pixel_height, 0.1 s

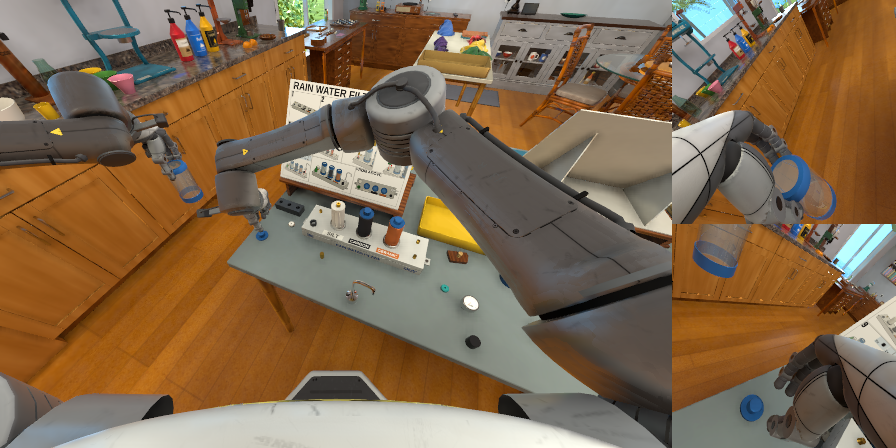R -227 511 433, 0 100 0, -17 0 98, 32, tips 15 26 134, 26 74 136, 6 75 135, -11 43 71. L -437 369 505, 0 100 0, 34 -1 -94, 51, tips 13 -16 134, 26 -84 136, 7 -82 135, -11 -47 60. Base. Head 0 50. Camera 594, 0 77 64, 100 0 0

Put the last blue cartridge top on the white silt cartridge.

R258221078500500500499i500500500r500500500 L173166225500500500485t497483498i499510498m500507498r500501500 B500500500
